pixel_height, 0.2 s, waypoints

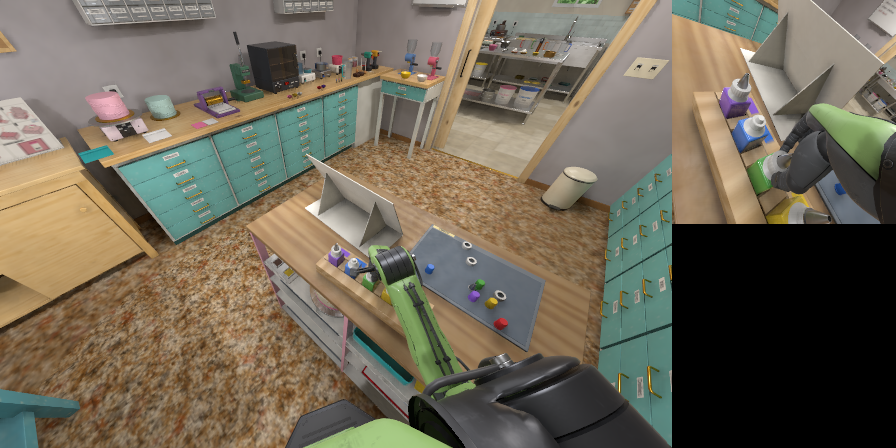R 112 595 372, 0 100 0, 6 0 100, 16, tips 13 25 125, 16 67 126, 7 45 69, -11 42 61. Base. Head -17 46. Camera 709, 0 72 70, 100 0 0

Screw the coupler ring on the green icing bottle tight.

R372271115500500500501t502497500i498503500m500500499r500500500 B500500500
